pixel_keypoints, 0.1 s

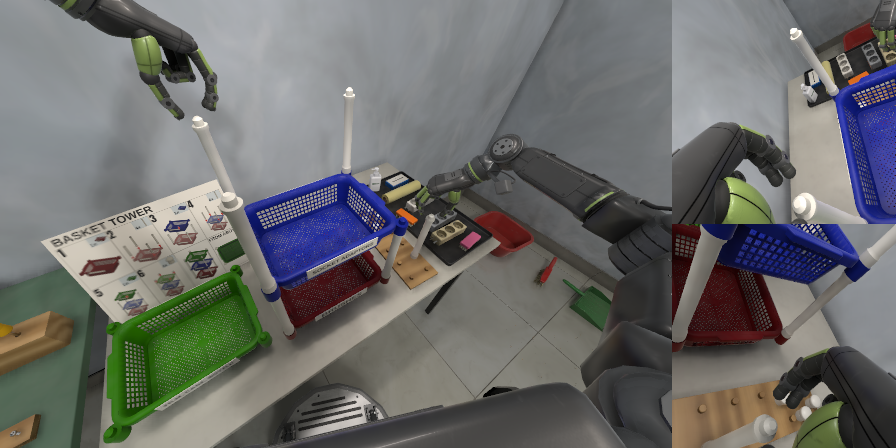R 284 -37 656, 0 68 73, -97 -19 17, 41, tips 15 19 124, 23 75 125, 6 75 125, -10 41 66, -22 39 60. L -237 -196 372, -1 68 73, -61 57 -54, 36, tips 15 -21 124, 23 -72 125, 6 -73 125, -10 -40 66, -22 -39 60. Base. Head -10 47. Camera 693, 0 -68 -73

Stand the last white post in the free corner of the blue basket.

R606442534601492531584487528t500504500i500496500m500495500r500500499l500500500 L314172501342329504372316497t500500500i500500500m500500500r500500500l500500499 B500500500
